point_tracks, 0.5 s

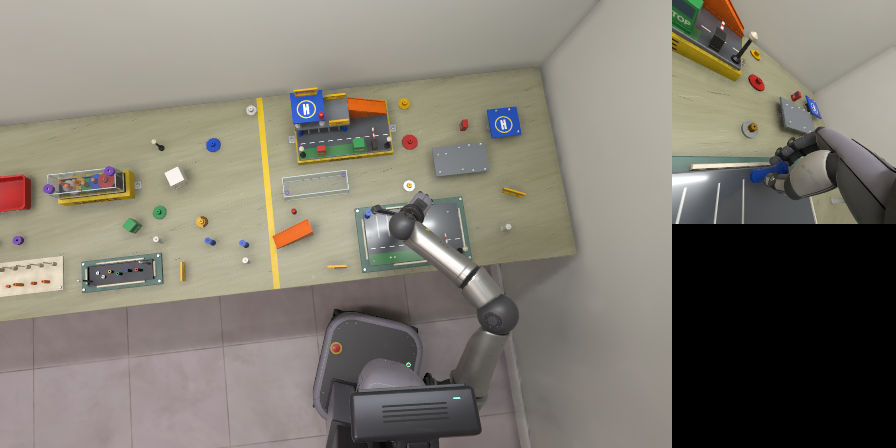R 226 -47 1277, 7 18 98, 62 -78 10, 9, tips 13 27 105, 21 47 105, 6 50 106, -8 36 47. Base. Camera 1319, 0 -16 -99
0: (419.0, 196.6, 1.159)
1: (411.0, 210.4, 1.276)
2: (417.1, 202.6, 1.279)
3: (0.013, 0.027, 0.105)
4: (0.021, 0.047, 0.105)
5: (0.006, 0.050, 0.106)
6: (-0.008, 0.036, 0.047)
base: (0.000, 0.000, 0.000)

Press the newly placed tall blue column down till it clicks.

0: (424.2, 195.5, 1.136)
1: (412.4, 210.0, 1.252)
2: (419.7, 200.7, 1.256)
3: (0.013, 0.030, 0.104)
4: (0.020, 0.048, 0.105)
5: (0.006, 0.048, 0.105)
6: (-0.008, 0.034, 0.055)
